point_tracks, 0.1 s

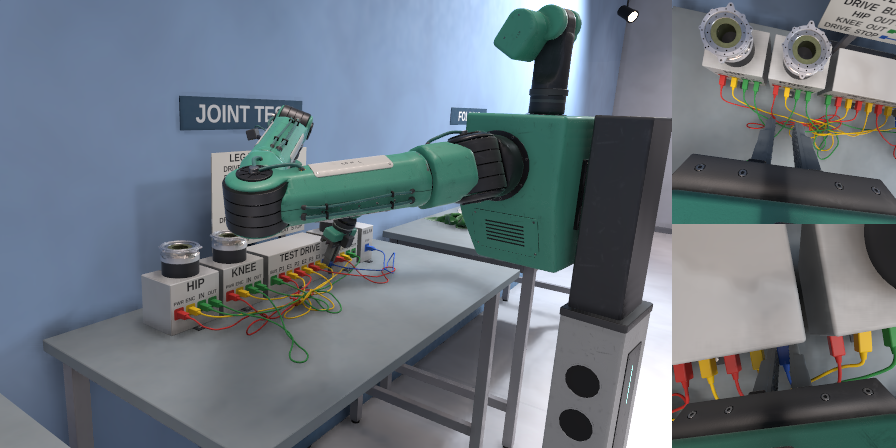R -23 114 1642, -33 84 43, 60 -16 78, 14. L -167 -44 1252, -35 84 41, 58 -15 80, 22. Camera 537, 4 -97 -22
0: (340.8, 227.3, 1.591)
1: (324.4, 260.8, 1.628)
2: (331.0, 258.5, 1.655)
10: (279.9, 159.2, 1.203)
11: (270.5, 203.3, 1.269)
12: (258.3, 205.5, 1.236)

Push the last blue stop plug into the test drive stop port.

0: (340.9, 227.2, 1.590)
1: (325.6, 260.1, 1.634)
2: (329.5, 258.7, 1.650)
10: (279.6, 159.3, 1.203)
11: (270.3, 203.4, 1.269)
12: (258.1, 205.6, 1.236)
